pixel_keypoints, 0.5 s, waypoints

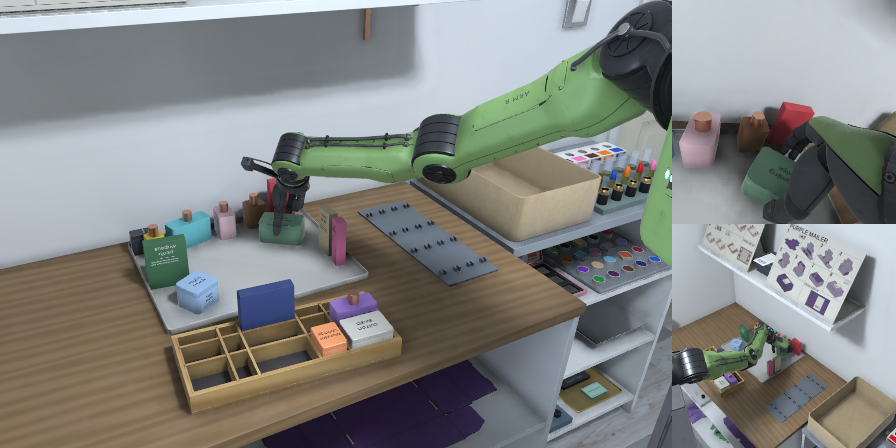R -115 -9 1291, -19 85 49, 13 -47 87, 66, tips 15 7 124, 24 87 125, 6 87 125, -10 40 66. Base. Camera 662, 2 -88 -48

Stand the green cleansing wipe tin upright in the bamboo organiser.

R453416500441504505448480495t501510500i497494500m498495500r500500500 B500500500
